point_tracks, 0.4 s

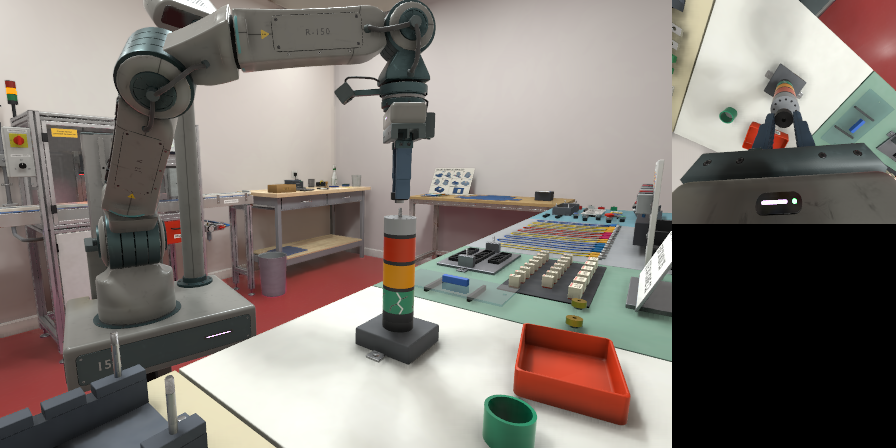R 99 -52 553, 0 99 15, 3 -15 99, 26. Camera 286, -1 -99 -16
0: (401.8, 107.9, 0.534)
1: (402.1, 190.2, 0.530)
2: (397.7, 188.4, 0.575)

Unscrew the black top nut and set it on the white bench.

0: (385.5, 109.0, 0.511)
1: (380.4, 194.3, 0.520)
2: (387.1, 193.6, 0.536)
